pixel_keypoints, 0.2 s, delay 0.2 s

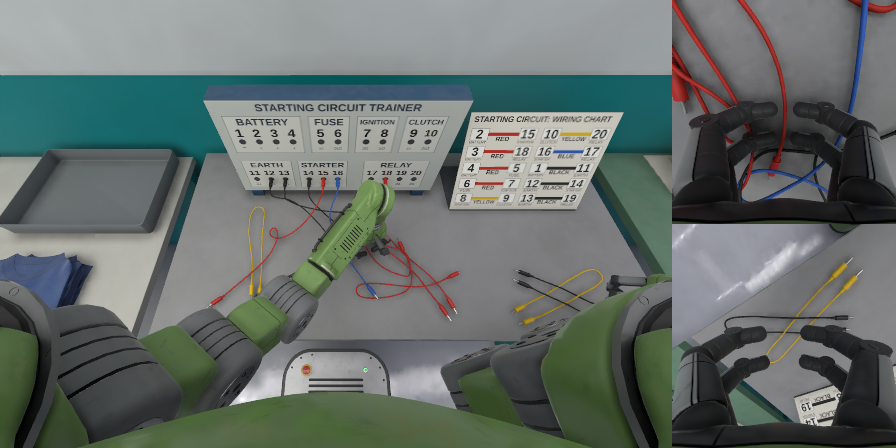R 640 181 606, 3 44 90, -88 -42 24, 33, tips 19 -24 131, 18 24 131, -18 24 131, -18 -24 131. L 94 75 850, 2 52 85, -92 34 -19, 14, tips 19 16 130, 18 -14 130, -18 -14 130, -18 14 130. Base. Head 0 60. Camera 1592, 0 -50 -87

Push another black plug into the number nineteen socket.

R846604501798629502776613499t500500500i500500500m500500500r500500500 L532506504525537504532534502t500494500i500506501m500506501r500494501 B500500500
